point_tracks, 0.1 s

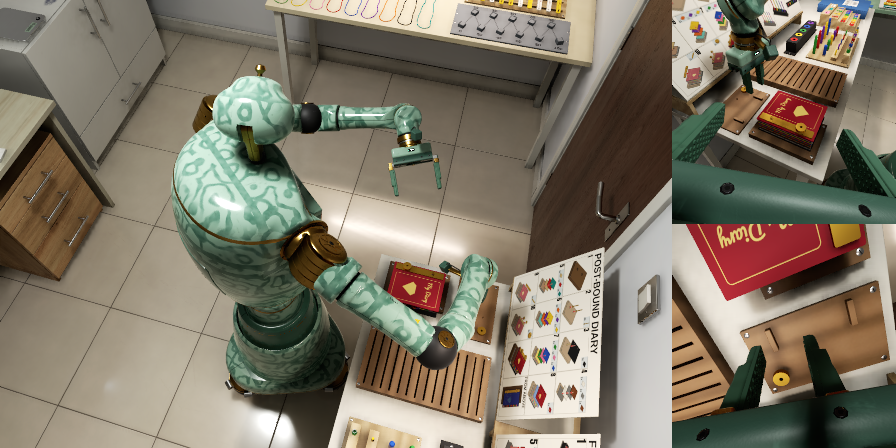R 361 228 1523, 0 52 85, 41 -78 47, 38. L 231 -101 1510, 15 98 -12, -98 16 14, 110. Base. Camera 1521, -2 -51 -86
0: (470.5, 285.0, 1.421)
1: (458.3, 311.4, 1.509)
2: (464.4, 294.1, 1.537)
10: (409.7, 146.4, 1.524)
11: (393.8, 191.2, 1.519)
12: (439.6, 183.4, 1.501)
base: (0.000, 0.000, 0.000)

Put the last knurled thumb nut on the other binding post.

0: (478.8, 293.9, 1.420)
1: (467.9, 320.0, 1.509)
2: (470.7, 301.4, 1.538)
